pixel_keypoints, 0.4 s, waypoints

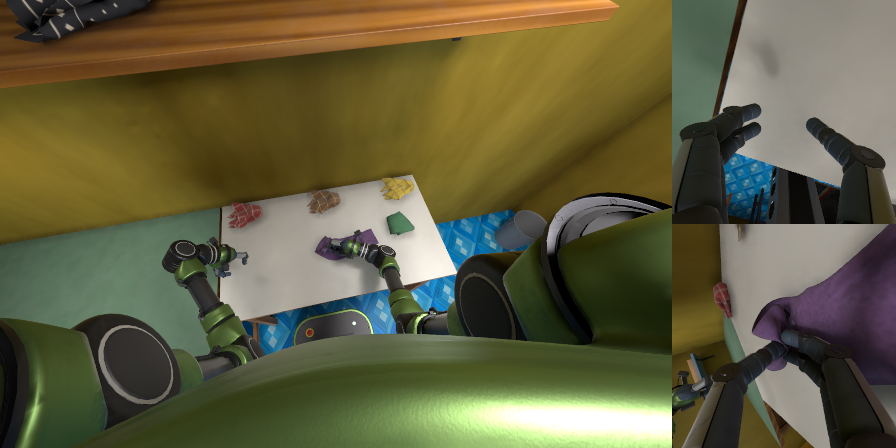R -24 97 968, -76 2 65, 55 54 64, 0, tips 0 -8 146, 12 6 146, -12 5 147. L -385 163 859, 0 46 89, 85 -47 24, 50, tips 0 34 145, 12 -33 146, -12 -33 146. Base. Head -11 63. Camera 945, 0 -45 -89

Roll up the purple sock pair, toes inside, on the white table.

R517535501493531500496535500t500525485i500481490m500481490 L385547500409554502389570499t500500500i500500500m500500500 B500500500 E500500
